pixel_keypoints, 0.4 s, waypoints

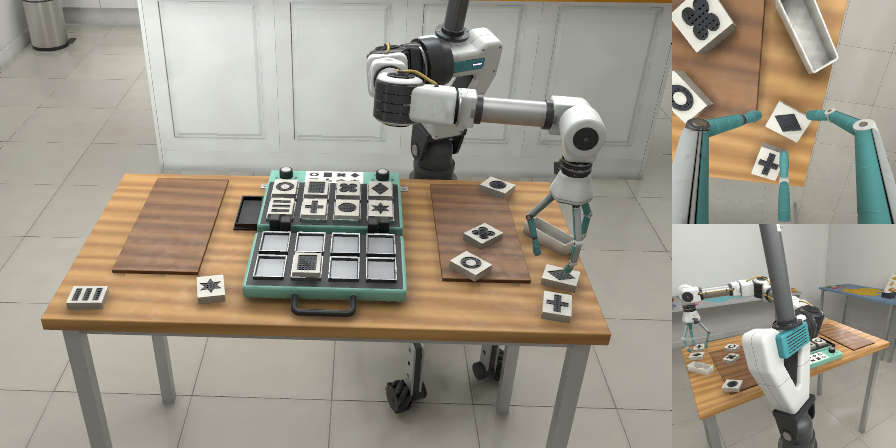R 474 68 1607, 1 85 53, 91 22 -35, 77, tips 0 -45 199, 39 23 199, -39 23 199. Base. Camera 976, 0 -85 -53

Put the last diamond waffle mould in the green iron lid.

R728486507695550507744566506t500500500i501501500m500500500 B500500500
